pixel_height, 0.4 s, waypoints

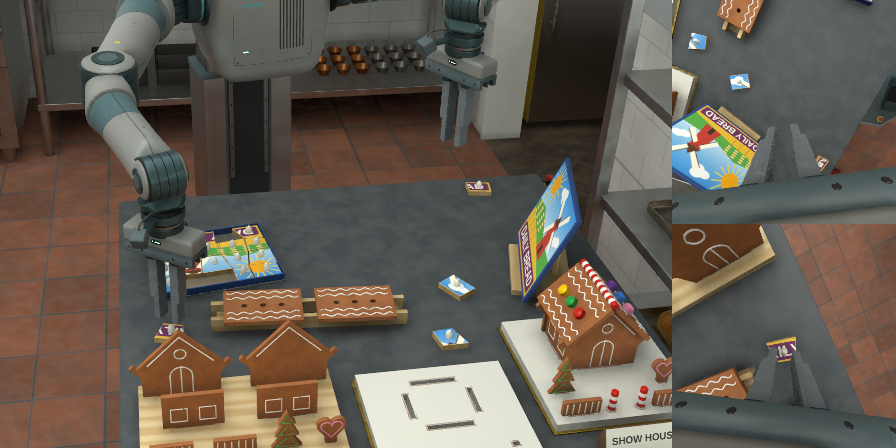R -248 996 1338, 0 100 0, -91 0 42, 22. L 242 809 1651, 0 100 0, -68 0 74, 22. Base. Camera 1048, 2 52 85, 100 -3 0

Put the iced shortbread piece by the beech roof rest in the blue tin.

R170322029 L452135238
